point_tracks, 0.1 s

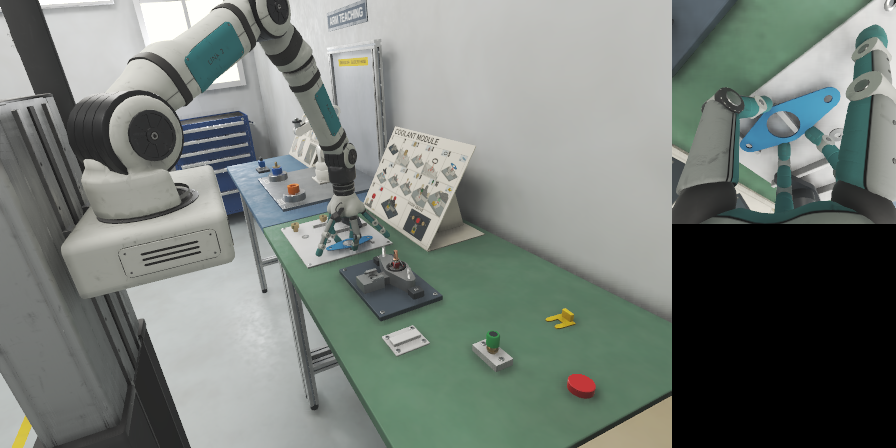R 39 50 1135, 11 91 39, -36 -33 87, 57, tips 0 -36 146, 104 -34 137, 21 30 146, -21 30 146, -104 -34 137. Base. Camera 515, -11 -91 -40
0: (344.3, 201.5, 1.088)
1: (353.8, 245.3, 1.102)
2: (343.4, 235.4, 1.168)
3: (0.000, -0.036, 0.146)
4: (0.104, -0.034, 0.137)
5: (0.021, 0.030, 0.146)
6: (-0.021, 0.030, 0.146)
7: (-0.104, -0.034, 0.137)
base: (0.000, 0.000, 0.000)

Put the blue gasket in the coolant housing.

0: (344.3, 200.5, 1.086)
1: (352.7, 243.4, 1.107)
2: (344.3, 235.4, 1.161)
3: (0.000, -0.031, 0.144)
4: (0.100, -0.032, 0.140)
5: (0.019, 0.026, 0.145)
6: (-0.019, 0.026, 0.145)
7: (-0.100, -0.033, 0.140)
